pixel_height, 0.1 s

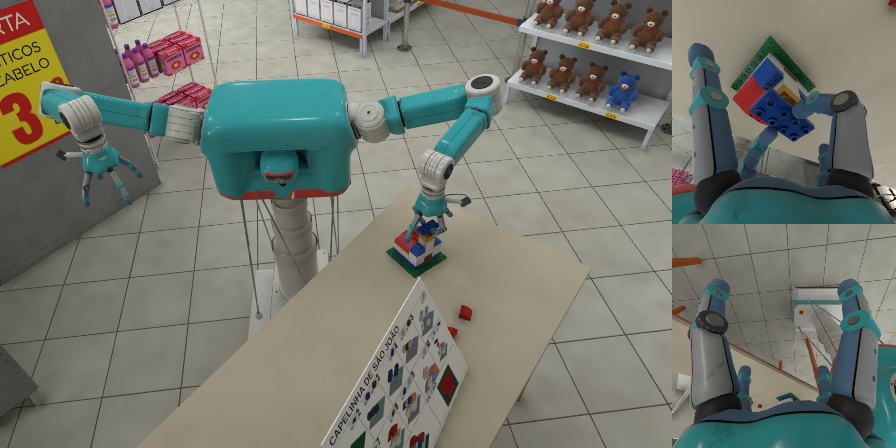R -583 811 975, 0 100 0, 69 0 72, 126, tips 0 -73 123, 72 0 123, 0 72 123, -72 0 123. L 222 996 995, 0 100 0, 58 0 -81, 26, tips 0 20 111, 84 0 118, 0 -19 111, -76 0 122. Base. Camera 1137, -2 70 71, 100 3 0

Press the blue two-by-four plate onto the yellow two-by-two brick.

R113187326i500500500m500500500r500500500 L426229131500500500485t500493496i500500500m500512493r500500500 B500500500
